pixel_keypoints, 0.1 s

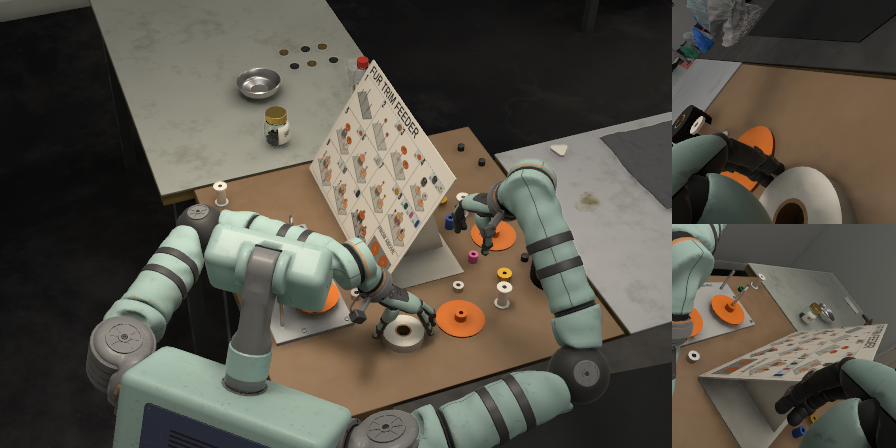R 232 24 1725, -1 73 68, -55 -57 61, 54, tips 12 6 104, 18 72 106, 4 73 105. L 124 198 1857, 0 73 68, -99 8 -10, 81, tips 13 11 103, 18 -89 104, 3 -90 106. Base. Camera 1428, 0 -73 -68

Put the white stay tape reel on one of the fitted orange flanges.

R641440500t500500500i500500500m500500500 L569594502t500500500i500500501m500500500 B500500500
